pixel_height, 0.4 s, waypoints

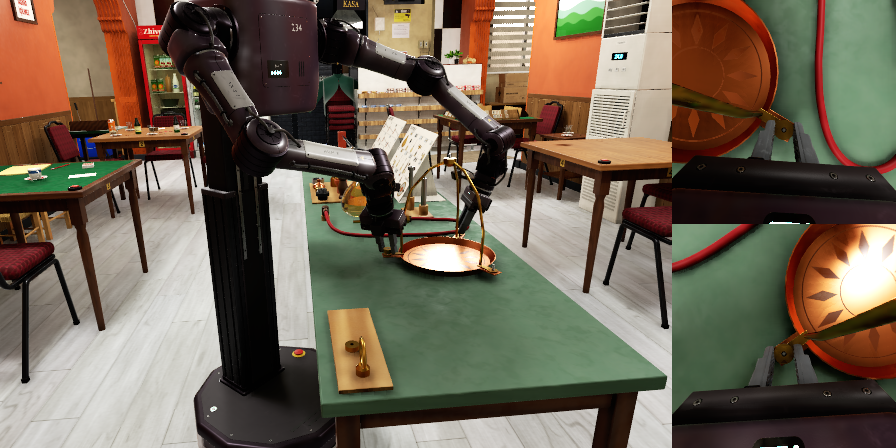R 128 450 1174, 18 93 33, 88 0 -48, 25. L 366 450 1325, -38 92 0, 2 1 100, 23. Base. Camera 492, -1 31 95, 100 3 0

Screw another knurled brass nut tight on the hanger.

R386246042500602501475 L461227041499483499512 B500500500
